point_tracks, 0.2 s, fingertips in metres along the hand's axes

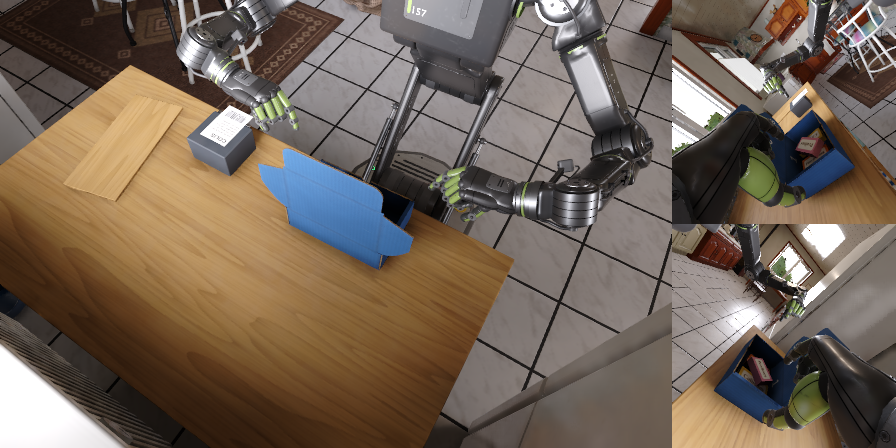R -122 -211 986, 34 73 58, 80 9 -59, 48, tips 15 4 125, 15 90 126, 6 43 74, -10 40 66, -21 39 59. L 220 -44 884, -46 35 82, 74 66 13, 48, tips 15 -3 124, 15 -90 126, 6 -43 74, -10 -40 66, -21 -39 59. Base. Camera 918, 0 -52 -85
0: (253.2, 72.9, 0.916)
1: (267.0, 125.1, 1.006)
2: (290.1, 124.1, 0.966)
3 thumb: (0.015, 0.004, 0.125)
4 index: (0.015, 0.090, 0.126)
5 middle: (0.006, 0.043, 0.074)
6 ring: (-0.010, 0.040, 0.066)
7 little: (-0.021, 0.039, 0.059)
10: (496.2, 173.0, 0.786)
11: (461.9, 212.0, 0.889)
12: (436.9, 188.2, 0.879)
13 thumb: (0.015, -0.003, 0.124)
14 index: (0.015, -0.090, 0.126)
15 middle: (0.006, -0.043, 0.074)
16 ring: (-0.010, -0.040, 0.066)
17 little: (-0.021, -0.039, 0.059)
base: (0.000, 0.000, 0.000)

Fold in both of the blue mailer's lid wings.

0: (239.6, 78.8, 0.907)
1: (259.4, 132.6, 0.989)
2: (282.6, 126.8, 0.949)
3 thumb: (0.015, 0.004, 0.124)
10: (496.9, 187.4, 0.771)
11: (455.5, 221.6, 0.874)
12: (434.3, 194.0, 0.862)
13 thumb: (0.015, -0.003, 0.125)
14 index: (0.014, -0.090, 0.126)
15 middle: (0.007, -0.043, 0.074)
17 little: (-0.022, -0.039, 0.059)
